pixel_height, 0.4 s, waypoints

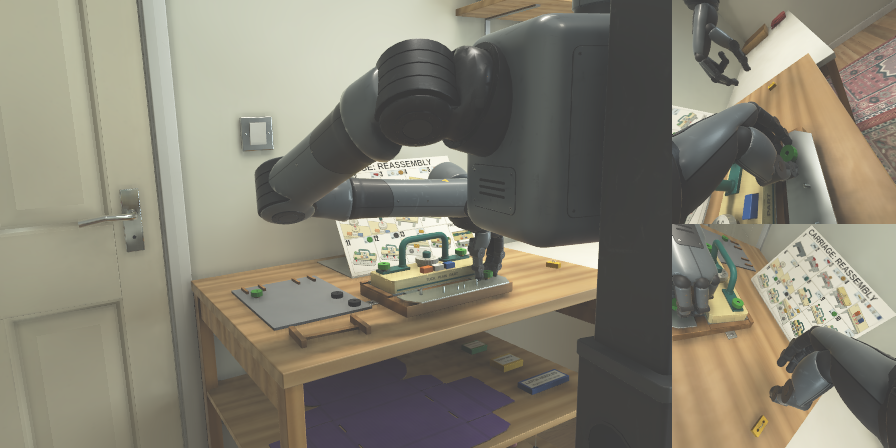R 457 234 1221, 0 100 -1, -86 1 51, 31, tips 17 23 124, 26 70 125, 6 71 125, -13 40 66. L 304 306 1059, 0 100 1, -74 1 -68, 23, tips 16 -22 124, 25 -64 125, 6 -59 125, -14 -42 57. Base. Camera 356, -1 18 98, 100 4 0

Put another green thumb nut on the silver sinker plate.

R530219122500500500499t500500500i500499500m500500500r500500499 L485269049500500500506t500498500i501495500m500490500r500502508 B500500500
